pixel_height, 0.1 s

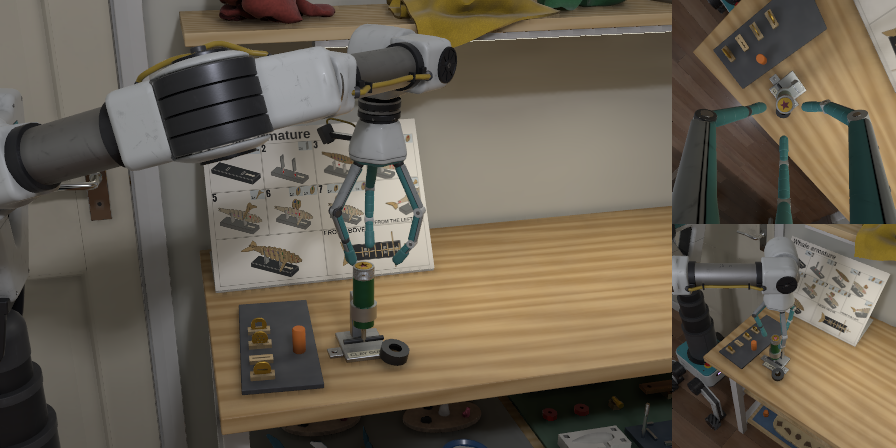R 49 463 1058, -3 100 2, 83 2 56, 62, tips 0 -37 200, 33 18 200, -32 18 200. Camera 639, 0 37 93, 100 1 0

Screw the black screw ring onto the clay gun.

R392282132504515509499t500501500i500500500m500500500
